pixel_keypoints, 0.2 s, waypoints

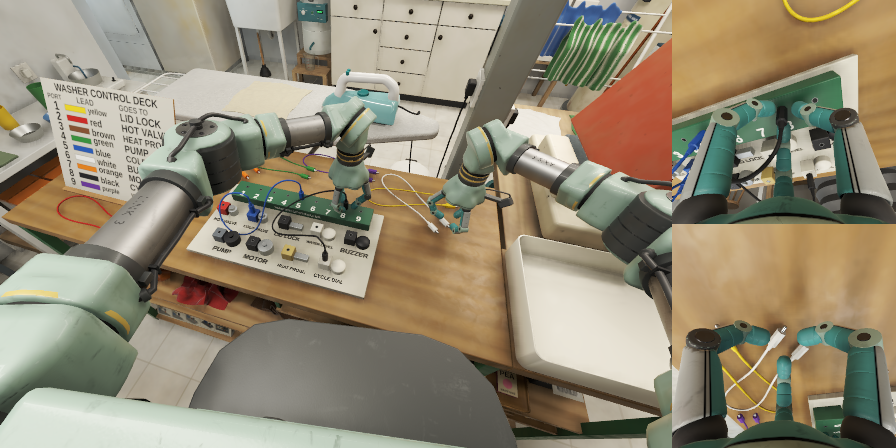R 300 -8 722, 0 63 78, -85 41 -34, 34, tips 0 -25 133, 21 12 132, -21 12 133. L 28 -53 720, -2 62 79, 99 10 -6, 22, tips 0 19 146, 17 -10 146, -16 -10 146. Base. Camera 1407, 0 -63 -78

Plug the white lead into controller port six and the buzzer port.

R625456528615497523603508527t500502499i498499499m502499499 L512411489519467490500464491t500501500i501499500m497498500 B500500500
